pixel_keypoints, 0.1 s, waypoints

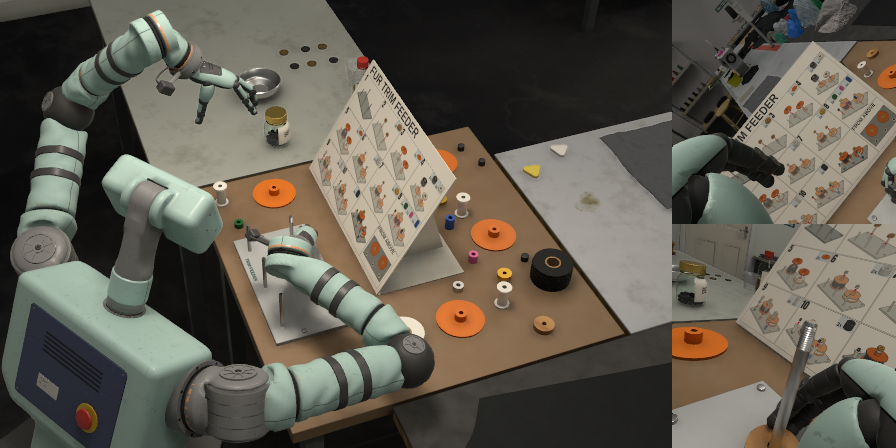R -87 48 2006, -33 30 89, 67 -60 45, 29, tips 13 18 104, 18 56 105, 3 61 106. L -198 -199 1829, 6 72 69, -97 21 -13, 81, tips 13 10 103, 18 -89 104, 3 -89 105. Base. Camera 1428, 0 -73 -68

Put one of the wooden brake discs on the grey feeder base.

R474507500450541501461526498t500501500m500499500 L381252500 B499500500
